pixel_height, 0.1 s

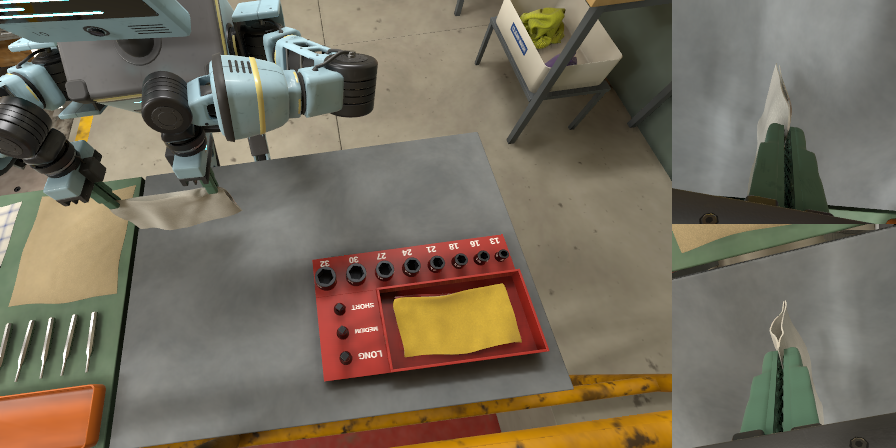R -497 590 331, 8 99 -8, -12 9 99, 3. L -290 589 360, -4 99 -12, 12 -11 -99, 3. Base. Camera 775, -5 91 41, 100 6 0

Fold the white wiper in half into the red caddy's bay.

R104201204496500499497 L207185205496500499503 B500500500
